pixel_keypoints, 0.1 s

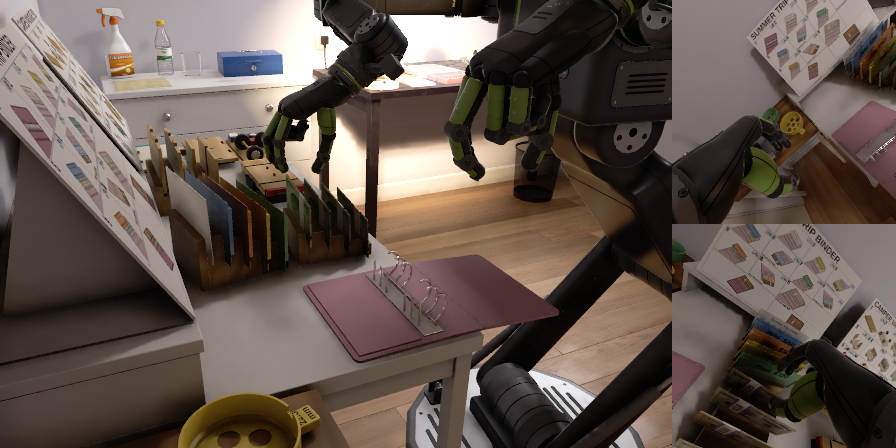R -57 -93 870, -16 92 35, -94 -3 -35, 40, tips 15 18 124, 24 71 126, 6 75 125, -10 40 66, -22 39 60. L 149 -59 508, 0 91 41, 97 -10 22, 40, tips 15 -18 124, 24 -71 126, 6 -75 125, -10 -40 66, -22 -39 59. Base. Camera 418, 0 -91 -41

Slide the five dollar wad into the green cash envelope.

R473305507474422503448419510t500509500i500492500m500488500r500500500l500500500 L681191500685399496642404504t500491500i500508500m501512500r500500501l500500500 B500500500
